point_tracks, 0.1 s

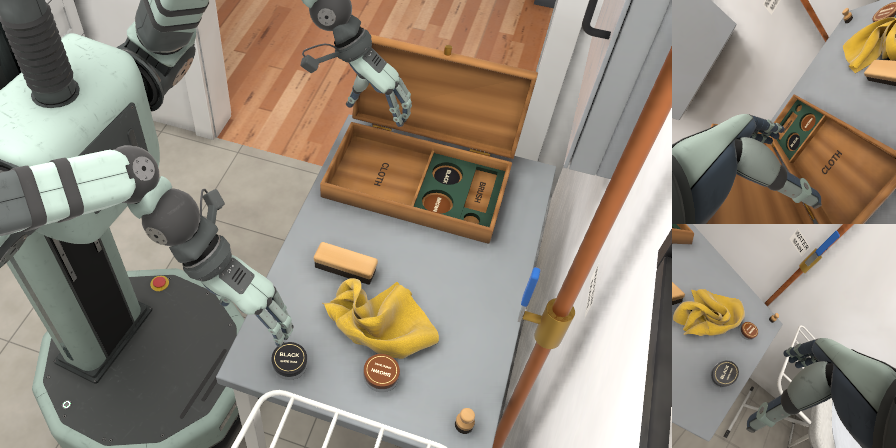R -112 126 1002, -1 62 78, 90 35 -26, 81, tips 13 -10 103, 18 89 104, 3 90 105, -11 90 102. L 71 -201 1283, -1 62 79, -90 -35 26, 81, tips 13 10 103, 18 -89 104, 3 -89 105, -11 -90 102. Base. Camera 1049, 1 -62 -78
0: (247.4, 263.6, 0.908)
1: (223.6, 299.5, 1.015)
2: (286.4, 327.1, 0.989)
3: (0.013, -0.010, 0.103)
4: (0.018, 0.089, 0.104)
5: (0.003, 0.090, 0.105)
6: (-0.011, 0.090, 0.102)
10: (378.5, 56.4, 1.189)
11: (349.0, 101.7, 1.296)
12: (400.5, 119.0, 1.270)
13: (0.013, 0.010, 0.103)
14: (0.018, -0.089, 0.104)
15: (0.003, -0.089, 0.105)
16: (-0.011, -0.090, 0.102)
base: (0.000, 0.000, 0.000)

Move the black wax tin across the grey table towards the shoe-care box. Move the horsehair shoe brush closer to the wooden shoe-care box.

0: (245.9, 262.0, 0.908)
1: (222.5, 298.3, 1.015)
2: (285.3, 325.7, 0.989)
10: (377.4, 55.4, 1.189)
11: (348.2, 100.9, 1.297)
12: (399.7, 118.1, 1.270)
base: (0.036, 0.005, 0.079)
